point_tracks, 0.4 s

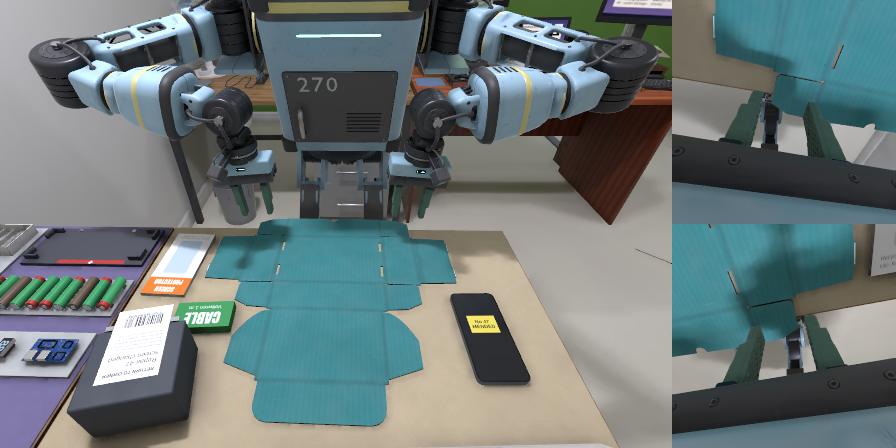R -168 -34 740, 10 79 61, -99 6 10, 44. L 152 -28 731, -7 78 62, -100 -8 -1, 44. Base. Camera 1293, -1 -79 -62
0: (240.9, 156.2, 0.668)
1: (270.7, 206.3, 0.737)
2: (241.5, 208.1, 0.743)
10: (419.6, 158.2, 0.657)
11: (392.0, 208.3, 0.731)
12: (422.5, 210.7, 0.731)
base: (0.000, 0.000, 0.000)

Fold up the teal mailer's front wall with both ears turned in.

0: (242.5, 161.7, 0.675)
1: (271.9, 210.9, 0.745)
2: (243.0, 212.7, 0.751)
10: (418.4, 163.8, 0.664)
11: (391.1, 212.9, 0.738)
12: (421.2, 215.3, 0.739)
